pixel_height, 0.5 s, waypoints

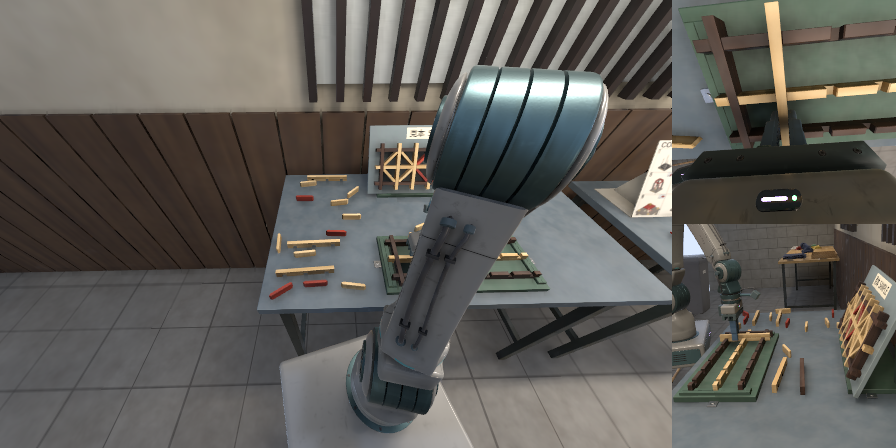R 251 576 380, 0 100 0, 100 0 3, 11. Base. Camera 622, 0 73 69, 100 0 0

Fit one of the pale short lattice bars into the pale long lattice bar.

R419265039500501500489 B500500500
